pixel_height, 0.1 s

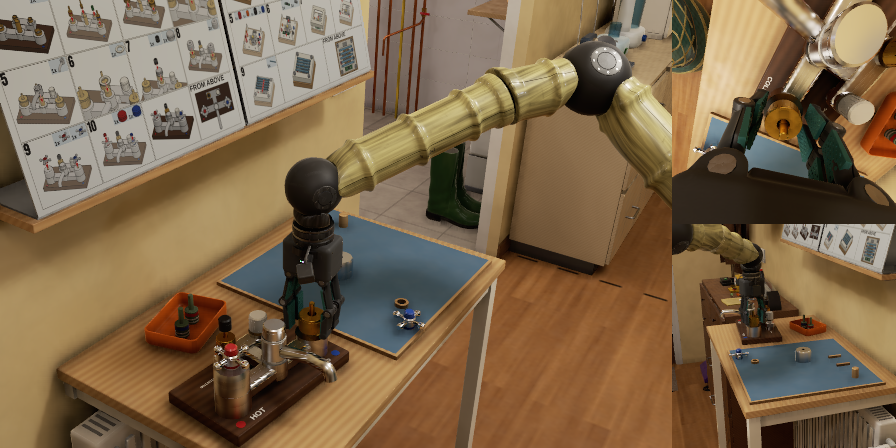R -19 691 1001, 0 100 0, -91 0 41, 51. Base. Camera 781, 1 46 89, 100 -3 0

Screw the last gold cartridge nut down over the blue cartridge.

R310316091500452500499 B500500500
